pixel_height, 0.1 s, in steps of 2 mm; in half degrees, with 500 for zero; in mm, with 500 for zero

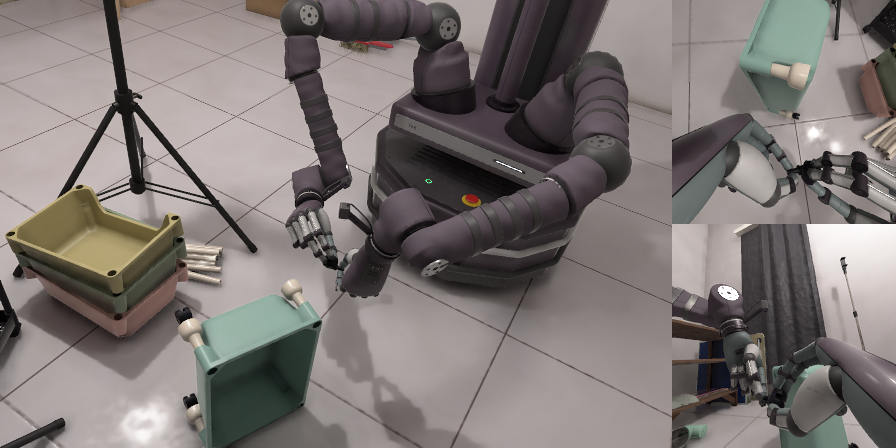R 66 749 808, 42 39 -82, -49 -67 -56, 20, tips 15 24 140, 24 59 141, 6 58 141, -9 32 70, -22 32 62. L 93 753 775, -17 66 73, 25 -69 68, 0, tips 15 -33 139, 15 -51 141, 7 -37 69, -9 -35 60, -22 -35 54. Camera 1024, 7 63 77, 99 -11 0

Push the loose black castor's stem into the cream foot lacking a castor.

R329255138500500500485t500510497i500496498m500496497r500500499l500500500 L342268136t500495499i501506498m500500500r500500500l500500500
